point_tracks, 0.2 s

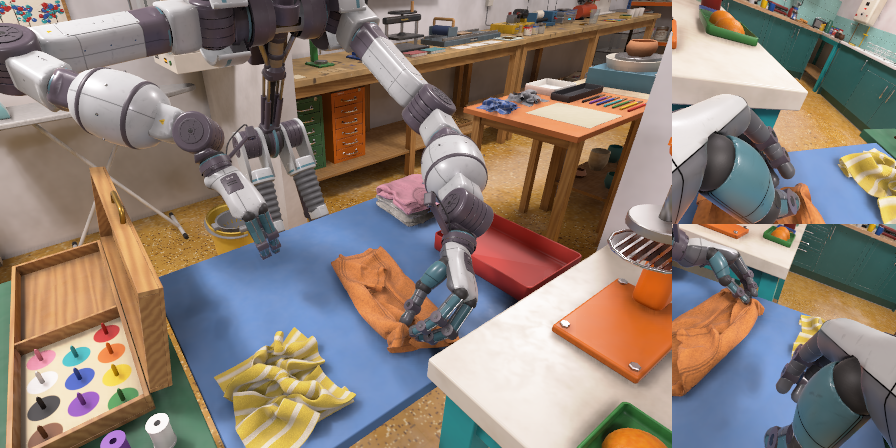R -149 35 871, 24 78 58, 46 43 -78, 40, tips 21 27 153, 30 88 154, 6 88 154. L 142 178 742, -69 72 5, -40 -44 81, 14, tips 21 -41 154, 29 -75 155, 6 -75 155. Base. Camera 585, -5 -86 -51
0: (243.4, 192.9, 0.802)
1: (260.0, 233.2, 0.895)
2: (269.3, 246.4, 0.848)
3: (0.021, 0.027, 0.153)
4: (0.030, 0.088, 0.154)
5: (0.006, 0.088, 0.154)
10: (461.1, 274.2, 0.736)
11: (408.7, 316.1, 0.756)
12: (419.2, 328.1, 0.728)
13: (0.021, -0.041, 0.154)
14: (0.029, -0.075, 0.155)
15: (0.006, -0.075, 0.155)
base: (0.000, 0.000, 0.000)

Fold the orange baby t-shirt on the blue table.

0: (243.3, 193.0, 0.802)
1: (260.0, 233.2, 0.895)
2: (269.2, 246.5, 0.848)
5: (0.006, 0.089, 0.154)
10: (462.8, 275.3, 0.733)
11: (409.7, 316.7, 0.754)
12: (421.5, 330.1, 0.724)
13: (0.021, -0.038, 0.154)
14: (0.029, -0.078, 0.155)
15: (0.006, -0.079, 0.155)
